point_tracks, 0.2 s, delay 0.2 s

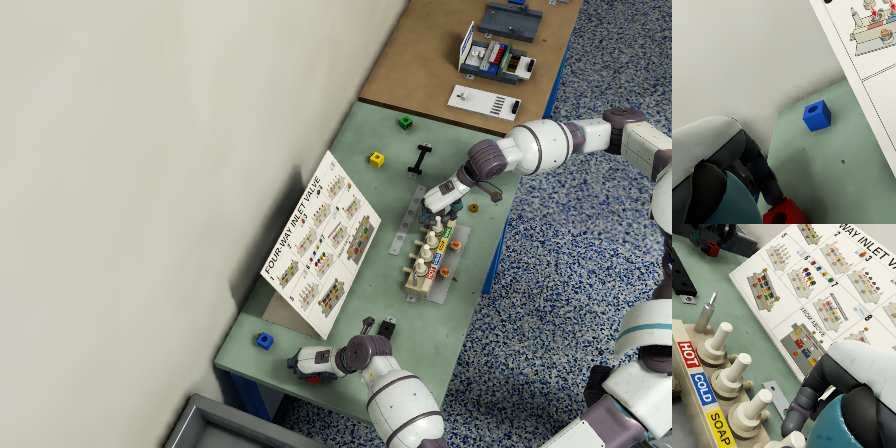R 286 -5 2060, 0 56 83, -97 18 -13, 1, tips 24 42 133, 27 72 135, 9 55 79. L -59 390 1881, -10 56 82, 99 13 4, 17, tips 24 -32 134, 26 -83 135, 8 -56 79. Base. Camera 1772, -7 -57 -82
0: (441.3, 196.1, 1.961)
1: (439.7, 220.5, 2.061)
2: (432.5, 221.9, 2.058)
3: (0.024, 0.042, 0.133)
4: (0.027, 0.072, 0.135)
5: (0.009, 0.055, 0.079)
10: (315.8, 354.8, 1.783)
11: (319.1, 374.7, 1.882)
12: (304.9, 373.0, 1.881)
13: (0.024, -0.032, 0.134)
14: (0.026, -0.083, 0.135)
15: (0.008, -0.056, 0.079)
base: (0.000, 0.000, 0.000)

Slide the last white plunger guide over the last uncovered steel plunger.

0: (441.0, 197.4, 1.964)
1: (439.2, 221.7, 2.064)
2: (432.5, 223.1, 2.062)
3: (0.025, 0.046, 0.131)
4: (0.028, 0.068, 0.133)
10: (315.8, 354.9, 1.783)
11: (316.2, 374.5, 1.882)
12: (307.7, 373.5, 1.881)
13: (0.024, -0.037, 0.131)
14: (0.027, -0.076, 0.133)
15: (0.009, -0.055, 0.080)
